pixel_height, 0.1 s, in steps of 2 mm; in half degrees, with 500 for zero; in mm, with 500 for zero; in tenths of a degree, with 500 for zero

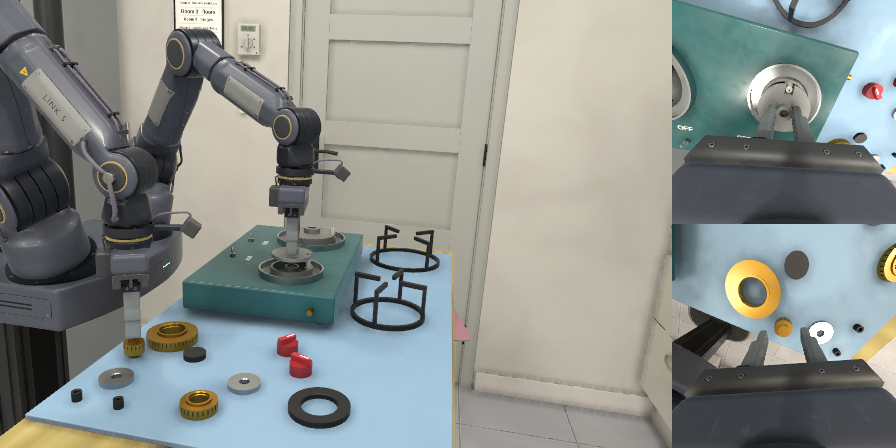R -286 348 736, 0 100 0, 34 0 -94, 46. L -68 289 969, 0 100 0, -3 0 -100, 23. Base. Camera 1274, 1 24 97, 100 -5 0

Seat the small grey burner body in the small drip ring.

R132321463 L291248490500500500490
